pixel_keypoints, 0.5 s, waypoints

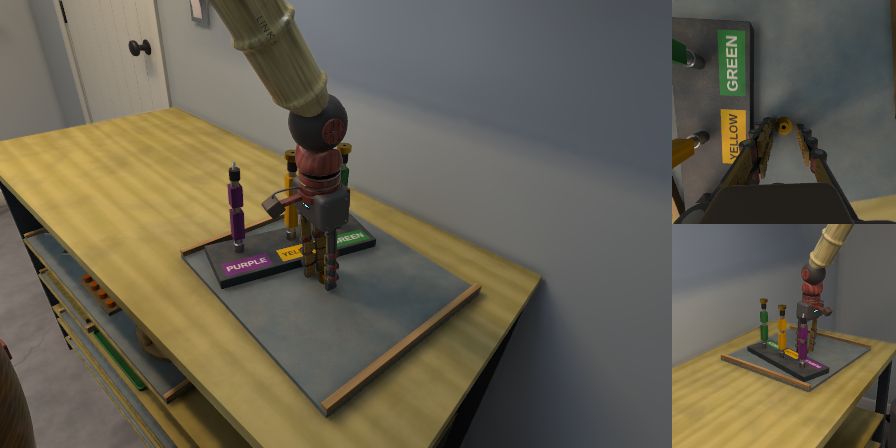R -24 85 717, 0 81 58, 56 48 -68, 37. Base. Camera 496, 8 -83 -54

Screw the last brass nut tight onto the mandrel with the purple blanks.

R485488501481560495493580509 B500500500
